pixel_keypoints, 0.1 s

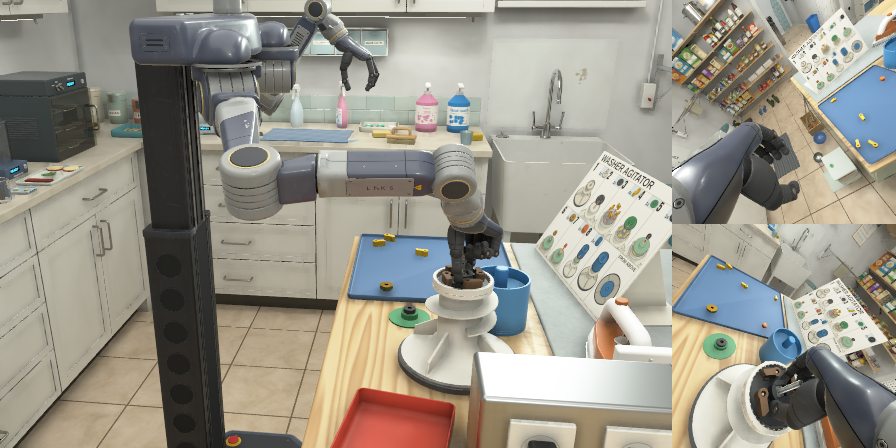R 226 84 1098, 0 94 34, 56 -28 78, 15, tips 15 26 124, 15 69 125, 6 44 71, -10 40 62, -21 39 57. L 62 -389 1755, 0 94 34, -99 -3 10, 40, tips 15 -19 124, 21 -74 125, 4 -75 125, -12 -75 122, -27 -77 109. Base. Camera 635, 0 -94 -34

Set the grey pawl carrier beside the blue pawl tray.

R631464497624564503629558492t501514496i502486496m500500497r500500497l501500498 L521227500508293500532294500t500500500i500501500m500499500r500500500l500500500 B500500500
